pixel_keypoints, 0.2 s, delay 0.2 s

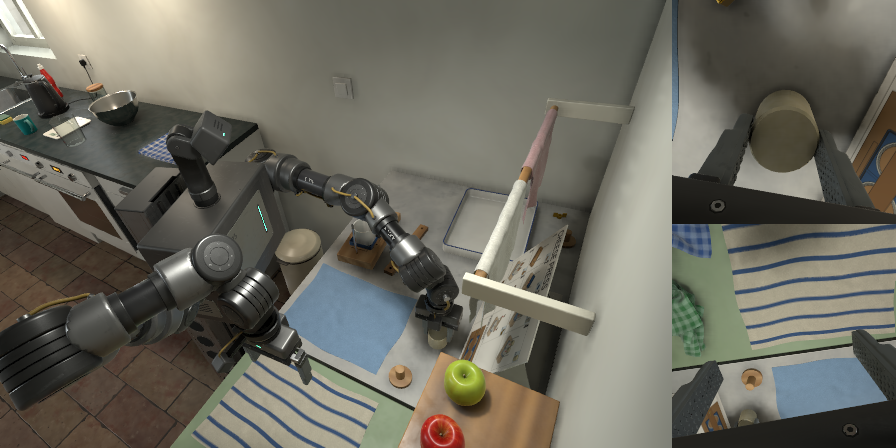R -107 269 775, 15 74 66, -88 -21 43, 110. L 277 296 1105, 14 74 66, 88 22 -43, 52. Base. Camera 1026, -14 -74 -66

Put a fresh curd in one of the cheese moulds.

R427656500 L600613491611660493588648490 B500500500
